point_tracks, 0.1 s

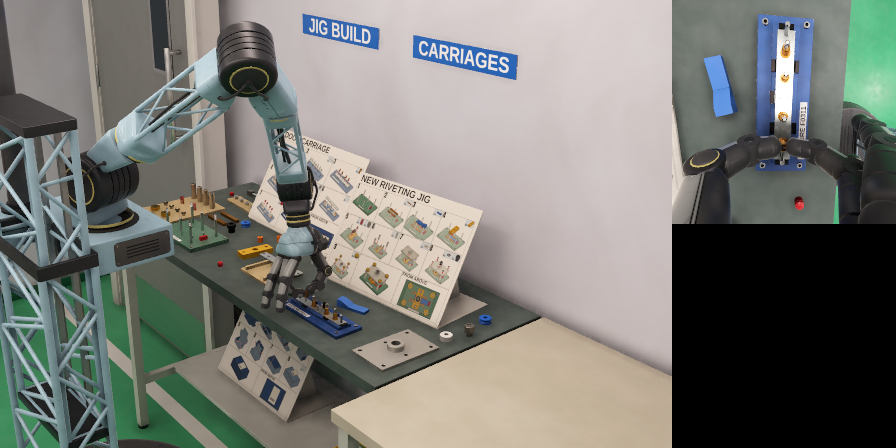R -75 176 2214, 9 98 17, -80 17 -58, 4, tips 0 -16 157, 30 96 175, 0 12 160, -30 100 174. Base. Camera 1011, 0 -93 -36
0: (300.2, 246.4, 2.194)
1: (308.9, 292.5, 2.221)
2: (300.9, 294.7, 2.207)
3: (0.000, -0.016, 0.157)
4: (0.030, 0.096, 0.175)
5: (0.000, 0.012, 0.160)
6: (-0.030, 0.100, 0.174)
base: (0.000, 0.000, 0.000)

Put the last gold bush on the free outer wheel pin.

0: (300.2, 248.2, 2.196)
1: (308.3, 294.4, 2.222)
2: (301.7, 296.2, 2.210)
3: (0.000, -0.012, 0.155)
4: (0.030, 0.095, 0.176)
5: (0.000, 0.004, 0.155)
